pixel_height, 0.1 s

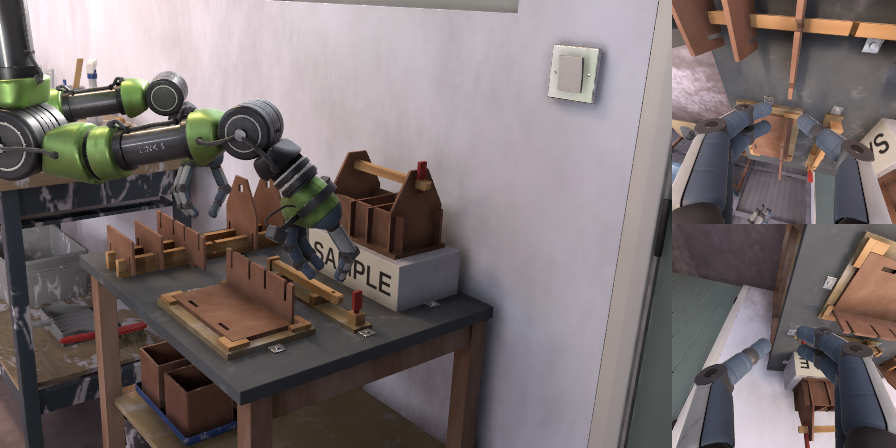R -1 384 994, 21 93 30, -83 1 56, 28, tips 0 -23 145, 12 22 147, -12 22 147. L -250 416 1379, 5 95 -31, 81 15 57, 28, tips 0 23 145, 12 -22 146, -12 -22 146. Base. Camera 553, 1 30 95, 100 -3 0

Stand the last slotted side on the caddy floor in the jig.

R325268169500500500499t500500501i500500500m500500500 L185202133501500500501t500500500i500500500m500500500 B500500500
